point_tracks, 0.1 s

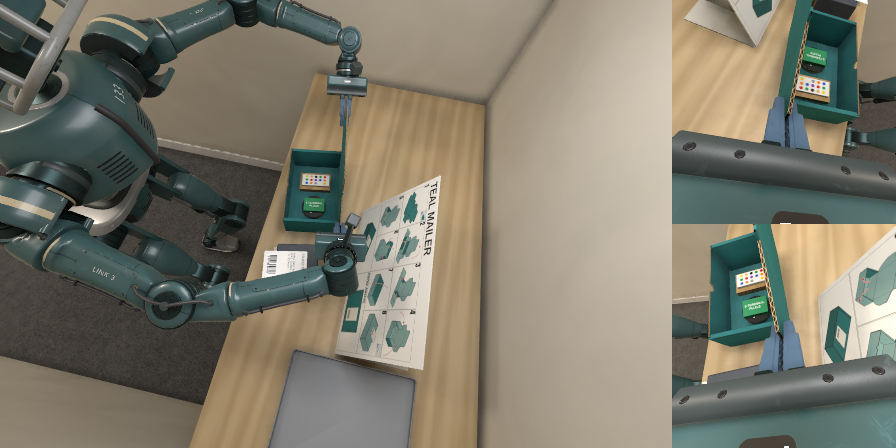R 10 10 776, 0 -42 91, 100 6 3, 2. L 24 -297 909, -7 95 30, -100 -6 -2, 2. Base. Camera 1655, 4 -40 -92
0: (339.4, 251.3, 0.667)
1: (334.5, 226.7, 0.775)
2: (343.3, 227.2, 0.776)
10: (346.6, 76.3, 0.873)
11: (339.6, 121.0, 0.909)
12: (347.1, 121.6, 0.910)
base: (0.000, 0.000, 0.000)

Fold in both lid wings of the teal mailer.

0: (333.9, 250.6, 0.668)
1: (333.2, 226.0, 0.777)
2: (341.3, 227.1, 0.777)
10: (342.4, 76.7, 0.873)
11: (338.3, 121.7, 0.909)
12: (345.2, 121.7, 0.910)
